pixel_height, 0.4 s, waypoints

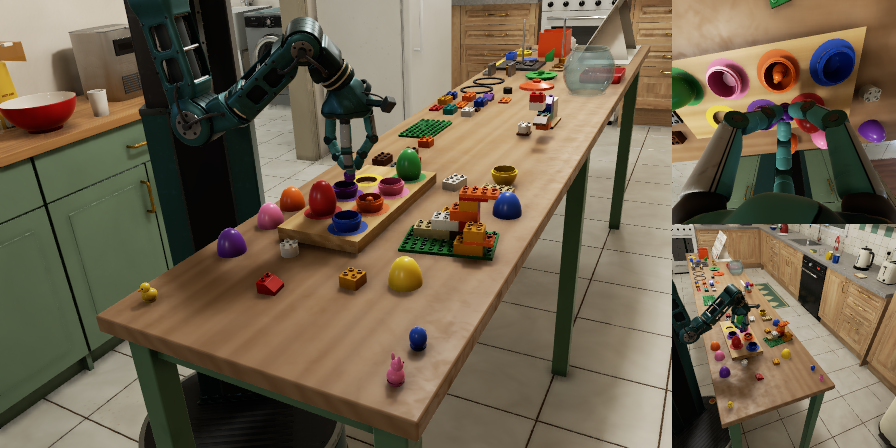R 0 371 1084, 0 100 -1, -93 0 -36, 10, tips 0 -10 152, 13 8 153, -13 8 152. Base. Camera 487, -3 41 91, 100 8 0

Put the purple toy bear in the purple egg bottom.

R343157107500479501490t500503499i496498498m503498498 B500500500
